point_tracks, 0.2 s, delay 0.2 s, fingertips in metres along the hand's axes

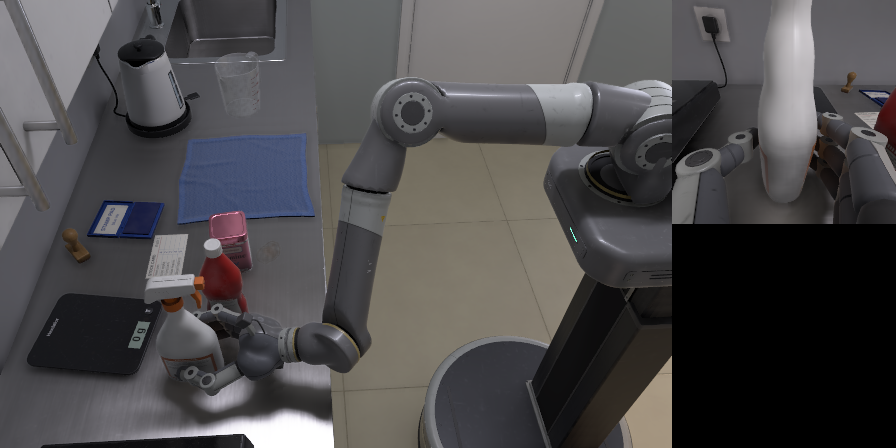R -258 233 1033, -96 12 25, 9 -72 69, 54, tips 0 -42 176, 30 34 178, 0 35 178, -30 37 178. Camera 963, -1 -69 -72
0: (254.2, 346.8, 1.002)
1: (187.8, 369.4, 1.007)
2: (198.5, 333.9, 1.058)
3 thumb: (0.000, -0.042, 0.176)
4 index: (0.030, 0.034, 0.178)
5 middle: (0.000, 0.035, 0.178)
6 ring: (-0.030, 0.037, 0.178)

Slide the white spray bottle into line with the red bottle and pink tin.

0: (255.1, 346.4, 0.997)
1: (189.7, 364.8, 1.008)
2: (197.9, 337.4, 1.047)
3 thumb: (0.000, -0.021, 0.171)
4 index: (0.030, 0.022, 0.175)
5 middle: (0.000, 0.023, 0.175)
6 ring: (-0.030, 0.026, 0.176)
